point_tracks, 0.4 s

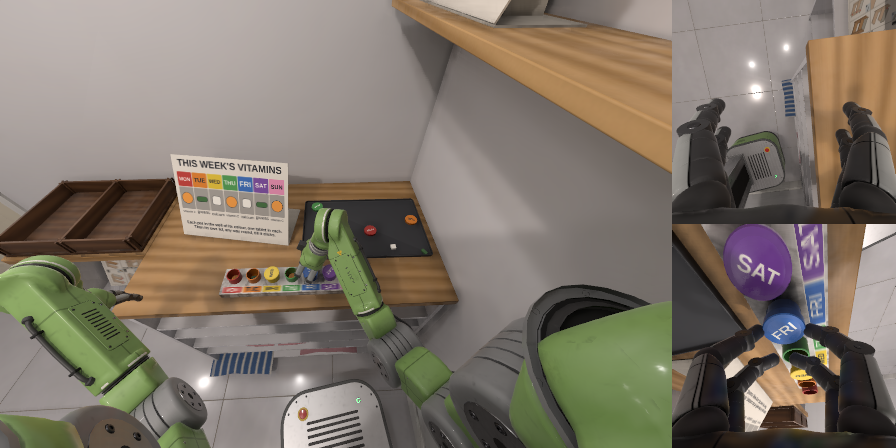R -98 142 713, -35 55 76, -23 74 -63, 42, tips 18 -29 147, 18 30 146, -18 14 143, -18 -14 143. L -560 251 556, -28 60 75, 10 -75 65, 126, tips 18 74 147, 18 -74 147, -18 -74 147, -18 74 147. Base. Camera 699, 0 -65 -76
0: (315.0, 250.4, 0.622)
1: (307.4, 259.2, 0.733)
2: (301.2, 276.2, 0.694)
3: (0.018, -0.029, 0.147)
4: (0.018, 0.030, 0.146)
5: (-0.018, 0.014, 0.143)
6: (-0.018, -0.014, 0.143)
10: (81.7, 308.9, 0.466)
11: (129.6, 295.9, 0.603)
12: (84.9, 358.0, 0.508)
13: (0.018, 0.074, 0.147)
14: (0.018, -0.074, 0.147)
15: (-0.018, -0.074, 0.147)
16: (-0.018, 0.074, 0.147)
base: (0.000, 0.000, 0.000)

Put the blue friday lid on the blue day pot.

0: (315.1, 251.0, 0.624)
1: (307.6, 259.0, 0.736)
2: (300.9, 277.5, 0.693)
3: (0.018, -0.032, 0.147)
4: (0.018, 0.033, 0.146)
5: (-0.018, 0.020, 0.144)
6: (-0.018, -0.020, 0.144)
10: (81.8, 308.7, 0.466)
11: (129.6, 295.8, 0.603)
12: (84.9, 357.9, 0.508)
